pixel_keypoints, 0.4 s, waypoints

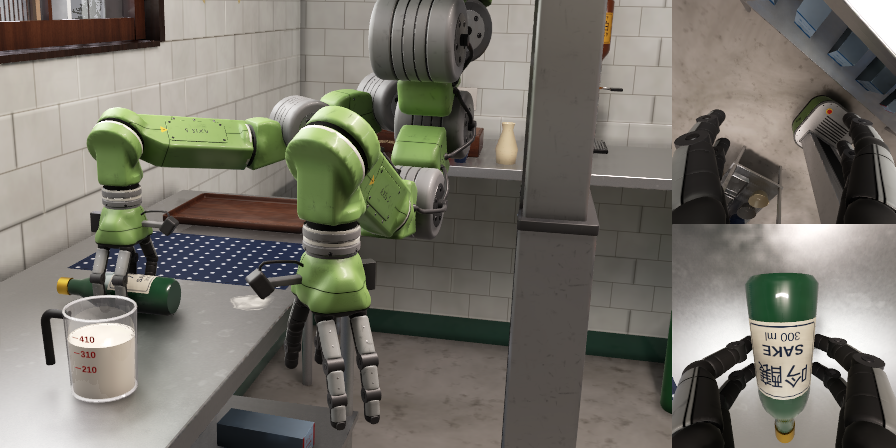R -332 114 1331, -1 97 26, -23 25 -94, 60, tips 18 -38 147, 18 38 147, -18 38 147, -18 -38 147. L -7 172 908, -2 97 26, -36 -25 90, 126, tips 18 74 147, 18 -74 147, -18 -74 147, -18 74 147. Base. Camera 484, 2 -97 -26

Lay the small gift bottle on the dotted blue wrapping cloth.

R288497500300598492284614509t500517497i500476495m500476495r500524495 L494578500 B500500500
